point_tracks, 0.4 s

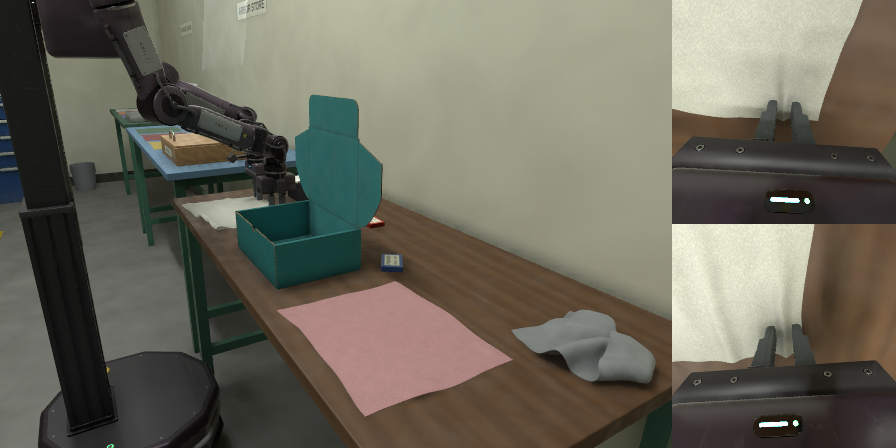R -181 -32 1411, 1 94 33, 87 -17 46, 19. L -273 -99 1601, 0 95 33, -49 -28 82, 17. Base. Camera 446, 0 -94 -33
0: (274.7, 174.6, 1.371)
1: (270.7, 213.5, 1.402)
2: (282.5, 211.5, 1.420)
10: (255.3, 161.2, 1.562)
11: (255.5, 193.7, 1.617)
12: (259.1, 196.2, 1.586)
base: (0.000, 0.000, 0.000)

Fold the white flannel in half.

0: (276.6, 175.0, 1.374)
1: (270.6, 214.1, 1.403)
2: (285.9, 211.6, 1.426)
10: (254.7, 161.1, 1.568)
11: (254.2, 193.1, 1.628)
12: (259.3, 196.5, 1.586)
